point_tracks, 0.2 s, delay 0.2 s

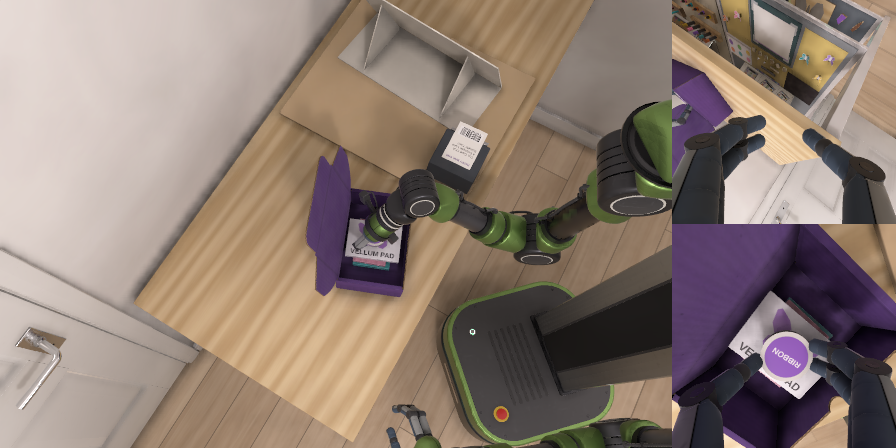R 90 27 1330, -8 22 97, 80 -56 19, 48, tips 0 -31 145, 12 35 146, -12 34 146. L 132 430 1219, -42 -36 83, -33 92 23, 40, tips 0 29 146, 12 -28 146, -12 -28 146. Base. Camera 2144, 0 -33 -94
0: (381.6, 223.5, 1.213)
1: (361.8, 242.7, 1.323)
2: (384.7, 226.3, 1.336)
3: (0.000, -0.031, 0.145)
4: (0.012, 0.035, 0.146)
5: (-0.012, 0.034, 0.146)
10: (427.1, 460.7, 1.120)
11: (391.2, 432.8, 1.226)
12: (400.9, 409.7, 1.213)
13: (0.000, 0.029, 0.146)
14: (0.012, -0.028, 0.146)
15: (-0.012, -0.028, 0.146)
base: (0.000, 0.000, 0.000)

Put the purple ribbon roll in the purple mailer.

0: (381.1, 226.9, 1.235)
1: (364.0, 243.7, 1.346)
2: (381.7, 231.0, 1.357)
3: (0.000, -0.018, 0.141)
4: (0.012, 0.017, 0.143)
5: (-0.012, 0.026, 0.145)
10: (427.0, 460.7, 1.120)
11: (391.1, 433.0, 1.226)
12: (400.9, 409.7, 1.212)
13: (0.000, 0.029, 0.145)
14: (0.012, -0.027, 0.146)
